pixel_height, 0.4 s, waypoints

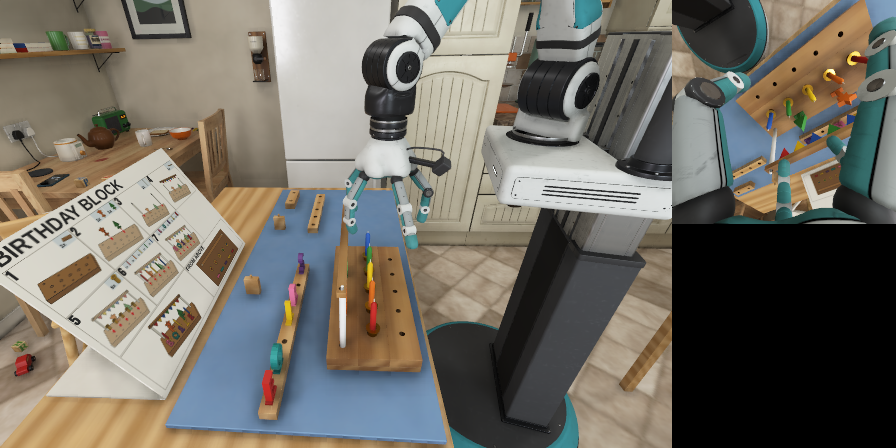R 82 289 518, 0 100 0, -100 0 5, 121, tips 0 -71 147, 112 -36 130, 40 55 147, -39 54 147, -112 -36 129. Base. Camera 473, -1 51 86, 100 2 0

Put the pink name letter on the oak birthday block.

R354213205500500500470t500512500i500500500m489486500r511485500l500500501
